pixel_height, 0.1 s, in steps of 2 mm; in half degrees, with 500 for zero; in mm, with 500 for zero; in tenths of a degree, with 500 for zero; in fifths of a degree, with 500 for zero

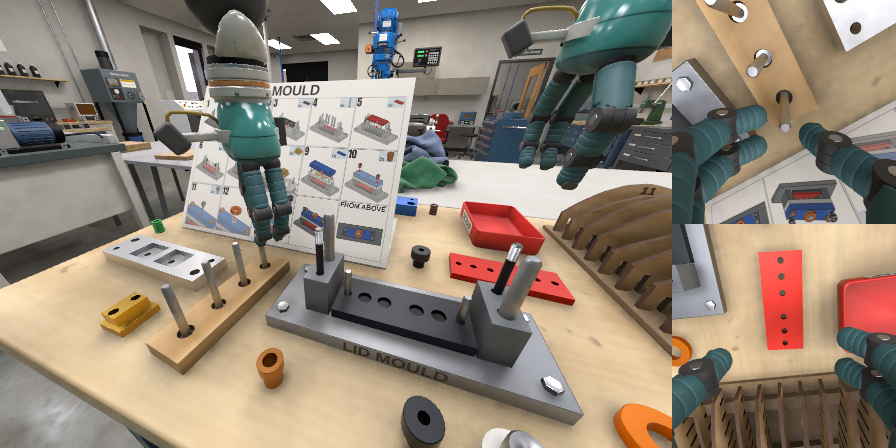R 245 54 256, 0 100 1, 38 -1 93, 70, tips 0 -44 145, 12 43 147, -12 43 147. L -98 140 267, 0 100 1, -57 -1 82, 21, tips 0 19 145, 12 -19 146, -12 -19 147. Base. Head 2 27. Camera 1070, 0 45 89, 100 0 0

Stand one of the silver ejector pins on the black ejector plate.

R552163508500500500501t500500500i500500500m500500500 L264230462500500500501t500502500i500500500m500500500 B500500500
